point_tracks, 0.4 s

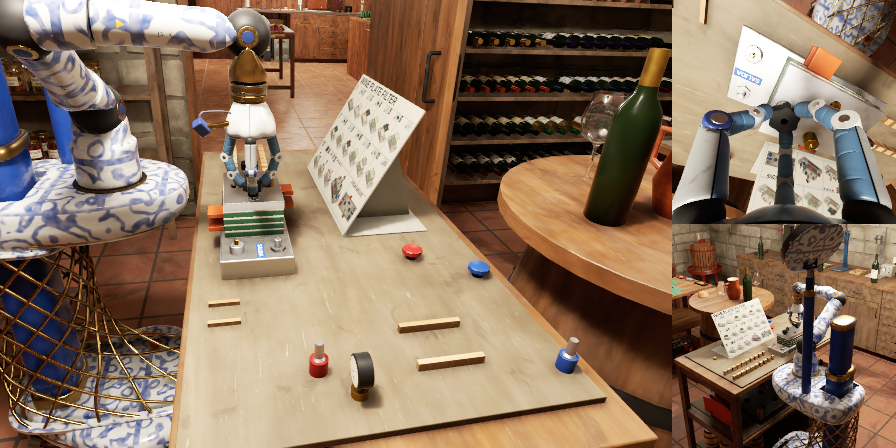R -152 -76 851, -5 88 46, -13 -47 87, 30, tips 0 -22 145, 21 10 146, -18 13 146. Base. Camera 479, 4 -89 -45
0: (249.4, 116.2, 0.795)
1: (251.6, 186.7, 0.829)
2: (252.2, 176.1, 0.873)
3: (0.000, -0.022, 0.145)
4: (0.021, 0.010, 0.146)
5: (-0.018, 0.013, 0.146)
base: (0.000, 0.000, 0.000)

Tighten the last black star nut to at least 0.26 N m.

0: (249.1, 115.3, 0.796)
1: (244.1, 183.0, 0.840)
2: (259.7, 178.4, 0.862)
3: (0.000, 0.008, 0.126)
4: (-0.019, -0.009, 0.114)
5: (0.019, -0.012, 0.114)
